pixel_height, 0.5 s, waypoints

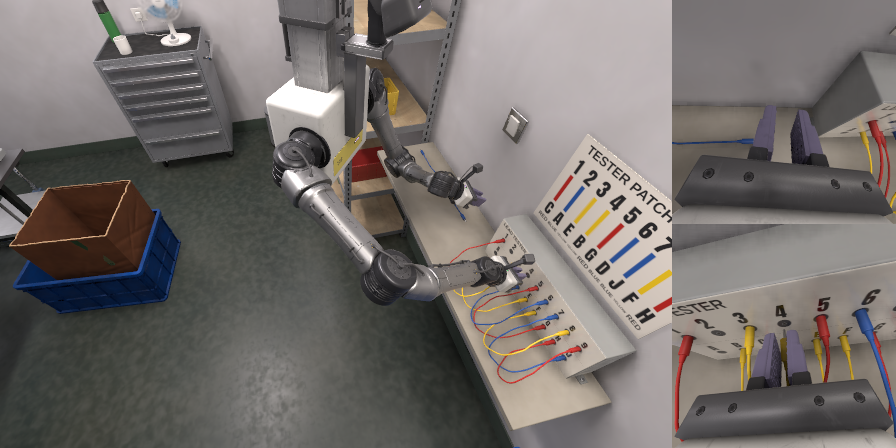R 530 862 495, 86 47 20, 23 0 -97, 11. L 486 830 790, 88 47 6, 7 0 -100, 21. Base. Camera 1004, -2 77 64, 100 3 0

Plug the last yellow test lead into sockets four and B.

R518274142499501500489 L477198174 B500500500
